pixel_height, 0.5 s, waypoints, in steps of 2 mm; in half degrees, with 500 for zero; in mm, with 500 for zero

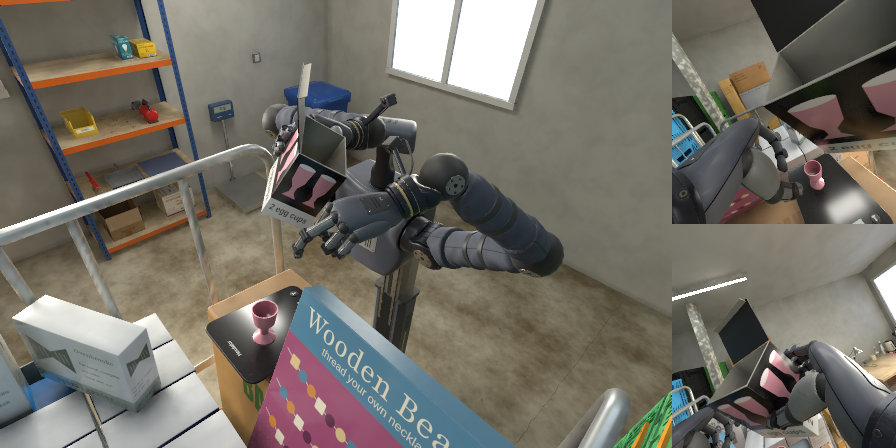R -43 315 622, -22 17 -96, -84 -53 10, 83, tips 10 -1 125, 26 99 126, 0 94 128, -19 95 124, -30 104 103. L -20 402 468, -55 83 1, 72 47 52, 41, tips 15 -6 125, 19 -31 95, 4 -93 125, -9 -32 92, -19 -34 85. Camera 2071, 1 60 80, 100 -1 0

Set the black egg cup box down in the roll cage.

R308153878500500500486t500520501i501495501m501495500r499492501l502501500 L356195878550463522501t500500500i500501500m500500500r500499499l501500500
